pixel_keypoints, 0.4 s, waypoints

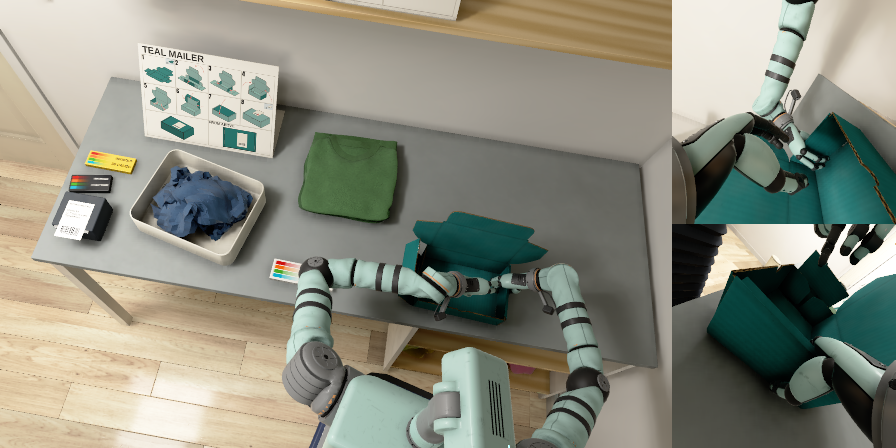R 479 194 1579, -10 41 91, -95 -32 4, 4, tips 13 32 103, 17 48 104, 3 50 104. L 380 172 1440, 30 14 94, -95 12 28, 48, tips 13 -9 104, 18 -70 106, 4 -70 105. Base. Camera 1496, 5 -43 -90

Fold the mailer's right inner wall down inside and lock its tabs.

R678579504664601504659598504t503518492i500490496m500496498 L635596513624598513653597509t500499500i500500499m500500500 B500500500
